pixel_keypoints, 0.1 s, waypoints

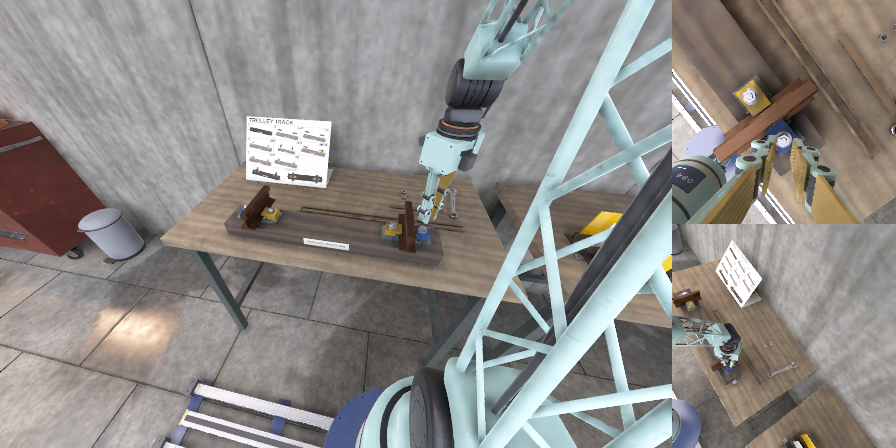R 282 -34 682, 0 75 67, 83 -37 41, 23. Base. Head -20 42. Camera 597, 0 -75 -66

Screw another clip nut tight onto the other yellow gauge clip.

R599407540584466525591454544 B500500500 E503500
